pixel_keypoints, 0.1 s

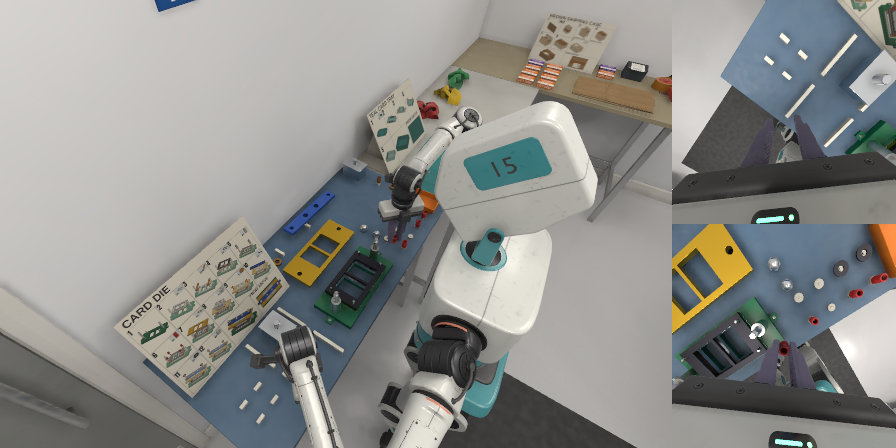R 195 46 1137, -1 66 75, 97 -18 17, 18. L -78 400 838, -2 66 75, -24 -73 64, 38. Base. Camera 1896, 2 -66 -75

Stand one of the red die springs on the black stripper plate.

R554496480546533482552532480 L465716500466723500470759500 B500500500
